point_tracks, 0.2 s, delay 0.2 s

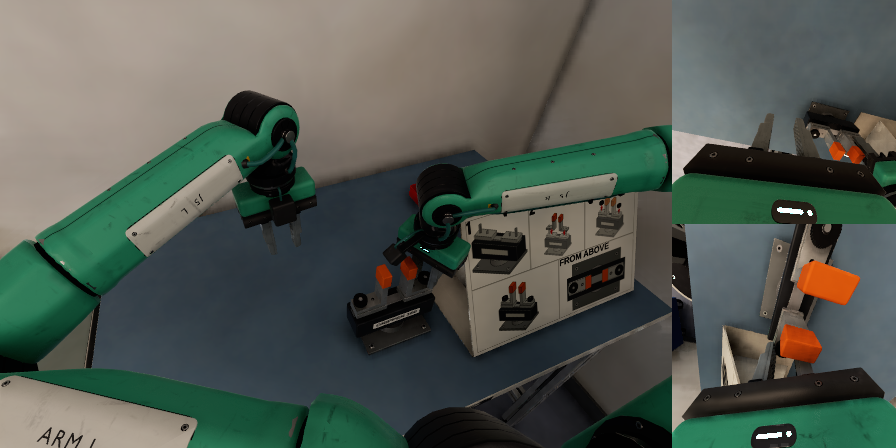R 168 99 650, 6 67 74, -73 -47 49, 24. L -86 30 568, 3 73 68, 90 -31 29, 30. Base. Camera 648, -2 -72 -70
0: (433.0, 234.2, 0.561)
1: (434.0, 282.0, 0.639)
2: (413.8, 269.2, 0.660)
10: (271.8, 182.1, 0.486)
11: (297.3, 236.1, 0.576)
12: (268.4, 246.0, 0.561)
base: (0.000, 0.000, 0.000)

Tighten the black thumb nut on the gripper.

0: (430.0, 230.8, 0.567)
1: (424.4, 279.4, 0.643)
2: (422.8, 270.7, 0.658)
10: (271.9, 182.1, 0.486)
11: (297.5, 236.1, 0.575)
12: (268.6, 246.0, 0.561)
